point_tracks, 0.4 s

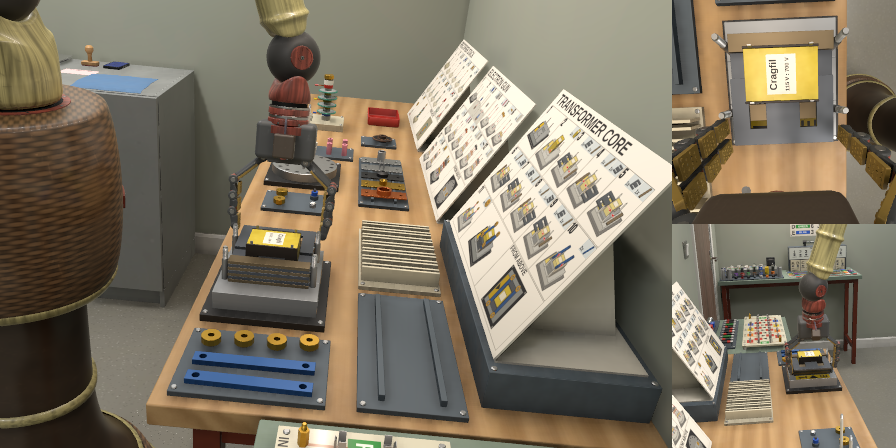R -93 14 1012, -10 97 23, -99 -10 0, 130. Base. Camera 498, 9 -91 -41
0: (284.2, 158.4, 0.984)
1: (323.7, 236.0, 1.012)
2: (232.5, 226.6, 1.012)
base: (0.000, 0.000, 0.000)

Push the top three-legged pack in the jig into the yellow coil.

0: (282.9, 150.1, 0.975)
1: (314.5, 224.3, 1.020)
2: (241.3, 218.8, 1.012)
